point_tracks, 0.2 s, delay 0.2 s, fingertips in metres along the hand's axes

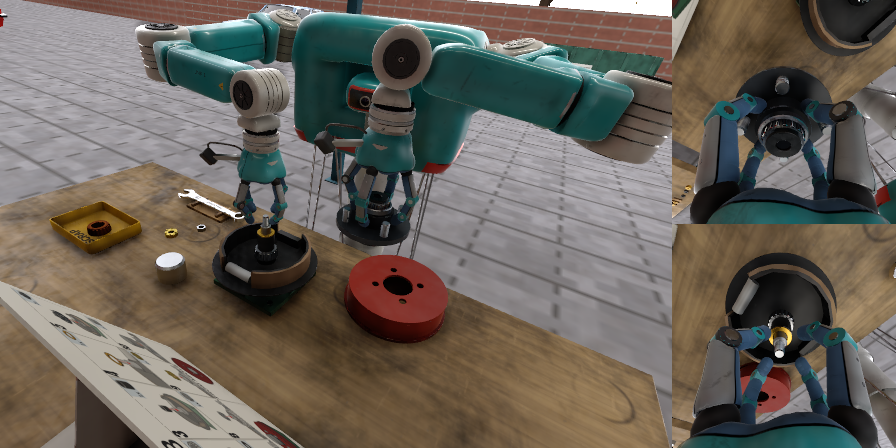R -137 -22 635, -10 84 53, 62 -36 70, 42, tips 0 -28 123, 28 0 123, 0 28 123, -28 0 123. L 60 -21 520, -9 84 53, -84 -35 41, 52, tips 0 32 123, 33 0 123, 0 -33 123, -32 0 123. Base. Camera 488, 9 -85 -53
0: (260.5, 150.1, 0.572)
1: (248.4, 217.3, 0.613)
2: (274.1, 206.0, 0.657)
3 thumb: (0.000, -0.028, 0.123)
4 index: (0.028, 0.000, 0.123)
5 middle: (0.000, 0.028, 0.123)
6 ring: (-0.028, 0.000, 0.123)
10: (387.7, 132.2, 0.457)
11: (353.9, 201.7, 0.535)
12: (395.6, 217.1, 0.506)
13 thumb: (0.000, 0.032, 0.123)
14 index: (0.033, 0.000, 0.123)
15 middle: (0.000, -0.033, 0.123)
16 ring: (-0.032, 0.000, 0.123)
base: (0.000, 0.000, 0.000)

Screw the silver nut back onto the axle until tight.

0: (228.3, 139.3, 0.624)
1: (223.0, 201.7, 0.668)
2: (242.1, 192.5, 0.707)
3 thumb: (0.000, -0.024, 0.123)
4 index: (0.024, 0.000, 0.123)
5 middle: (0.000, 0.024, 0.123)
6 ring: (-0.024, 0.000, 0.123)
10: (334.6, 117.3, 0.483)
11: (313.5, 187.1, 0.558)
12: (343.0, 198.0, 0.535)
13 thumb: (0.001, 0.012, 0.116)
14 index: (0.004, 0.003, 0.111)
15 middle: (0.009, -0.007, 0.112)
16 ring: (-0.011, 0.003, 0.115)
